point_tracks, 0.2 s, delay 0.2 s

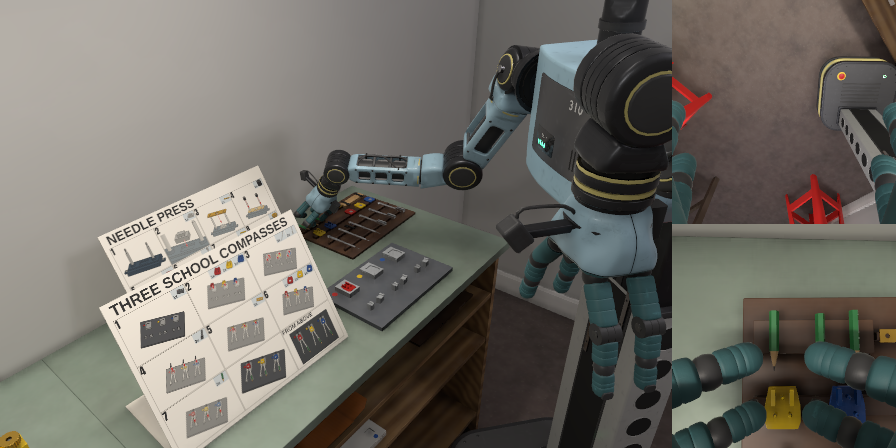R -69 -10 1541, -34 60 73, 64 -42 64, 20, tips 19 -18 109, 19 18 109, -19 18 109, -19 -18 109. L 224 94 504, 5 86 51, -17 -49 85, 112, tips 19 66 131, 19 -66 131, -19 -66 131, -19 66 131. Base. Camera 814, -5 -86 -51
0: (324.3, 192.0, 1.454)
1: (305.6, 222.4, 1.528)
2: (315.1, 216.5, 1.554)
3: (0.019, -0.018, 0.109)
4: (0.019, 0.018, 0.109)
5: (-0.019, 0.018, 0.109)
6: (-0.019, -0.018, 0.109)
10: (606.1, 211.0, 0.443)
11: (544.4, 283.0, 0.560)
12: (624.0, 377.9, 0.448)
13: (0.019, 0.066, 0.131)
14: (0.019, -0.066, 0.131)
15: (-0.019, -0.066, 0.131)
16: (-0.019, 0.066, 0.131)
base: (0.000, 0.000, 0.000)

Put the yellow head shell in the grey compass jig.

0: (324.0, 193.0, 1.454)
1: (305.4, 223.3, 1.528)
2: (314.8, 217.5, 1.554)
5: (-0.019, 0.017, 0.109)
6: (-0.019, -0.017, 0.109)
10: (606.3, 211.2, 0.443)
11: (544.4, 283.2, 0.560)
12: (624.1, 378.1, 0.448)
